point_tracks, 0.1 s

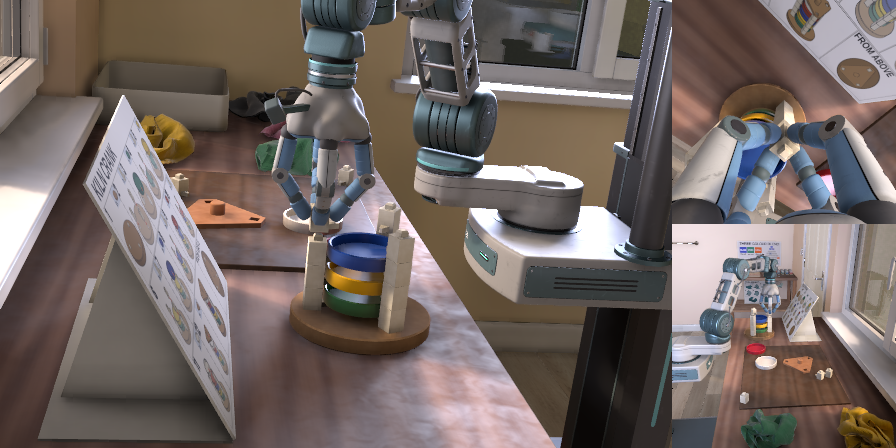R -21 -21 1194, -9 95 31, -7 -32 95, 19, tips 0 -17 157, 18 0 157, 0 20 158, -20 0 156. Camera 509, 9 -95 -31
0: (327.3, 114.3, 1.157)
1: (319.7, 211.3, 1.176)
2: (318.0, 202.2, 1.212)
3: (0.000, -0.017, 0.157)
4: (0.018, 0.000, 0.157)
5: (0.000, 0.020, 0.158)
6: (-0.020, 0.000, 0.156)

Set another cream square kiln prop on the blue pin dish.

0: (326.7, 120.5, 1.160)
1: (318.8, 215.4, 1.186)
2: (317.8, 209.8, 1.208)
3: (0.000, -0.010, 0.154)
4: (0.007, 0.000, 0.152)
5: (0.001, 0.007, 0.152)
6: (-0.010, 0.000, 0.152)
